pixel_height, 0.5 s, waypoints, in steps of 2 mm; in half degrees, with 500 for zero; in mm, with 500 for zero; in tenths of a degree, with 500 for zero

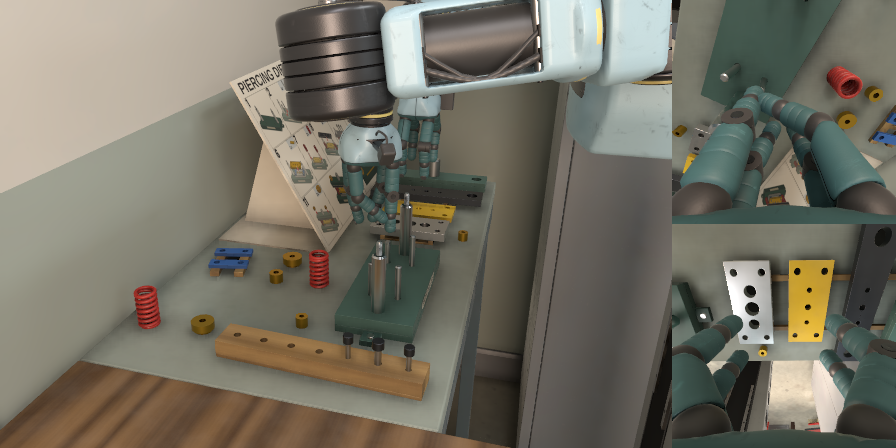R 135 338 1029, 0 100 0, 29 0 96, 69, tips 19 -43 131, 19 43 131, -19 43 131, -19 -43 131. L 45 354 844, 0 100 0, -98 0 -20, 0, tips 19 -15 125, 19 -26 141, -19 -10 139, -19 10 140. Base. Camera 1273, 0 40 92, 100 1 0

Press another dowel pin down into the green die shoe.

R417161468500500500501t500500499i500500500m500500500r500499500 L353229464500527500500t500486490i500502500m500500500r500501499 B500500500
